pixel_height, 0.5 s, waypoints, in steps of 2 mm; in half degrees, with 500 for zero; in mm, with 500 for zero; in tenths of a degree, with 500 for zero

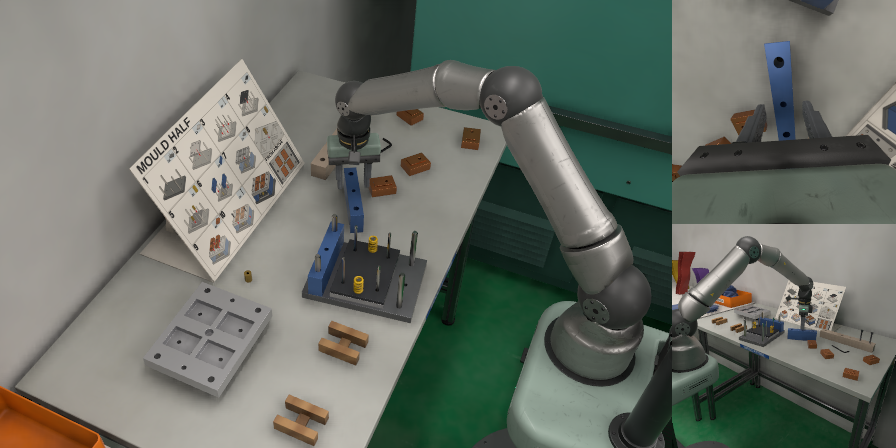R 36 1047 1152, 1 100 1, -100 1 -8, 49. Base. Camera 1991, 0 72 70, 100 0 0

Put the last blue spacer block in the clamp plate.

R353187461500499501500 B500500500
